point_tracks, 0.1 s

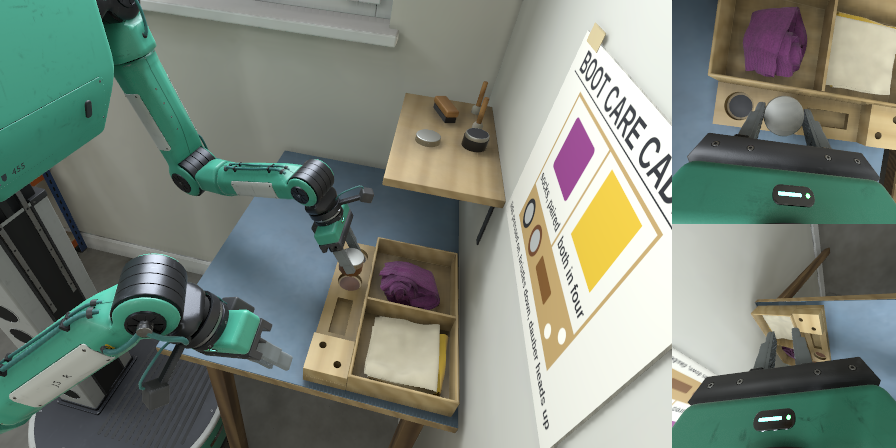R -87 195 566, 57 55 61, -79 14 60, 24. L 36 76 877, 40 75 52, -23 64 -74, 54. Base. Camera 731, 7 -74 -66
0: (210.5, 325.7, 0.493)
1: (284.8, 359.9, 0.553)
2: (263.7, 358.0, 0.579)
10: (328.8, 216.1, 0.814)
11: (347.6, 269.2, 0.849)
12: (354.3, 245.9, 0.904)
base: (0.000, 0.000, 0.000)

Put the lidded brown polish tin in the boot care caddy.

0: (210.2, 325.9, 0.493)
1: (284.6, 360.0, 0.553)
2: (263.5, 358.1, 0.579)
10: (328.9, 225.1, 0.832)
11: (347.7, 275.1, 0.871)
12: (353.4, 255.0, 0.918)
